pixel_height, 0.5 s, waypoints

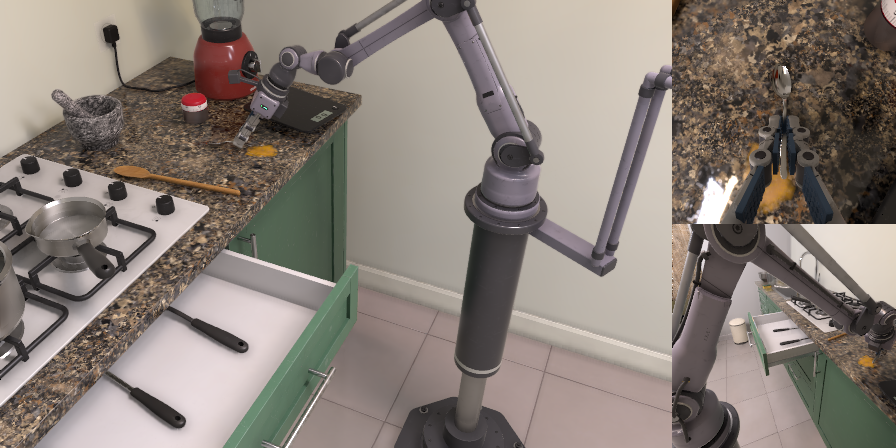R -221 764 1357, -55 84 2, 5 0 100, 5. Camera 929, 0 60 80, 100 0 0

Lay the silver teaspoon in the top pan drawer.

R237123213500500500495
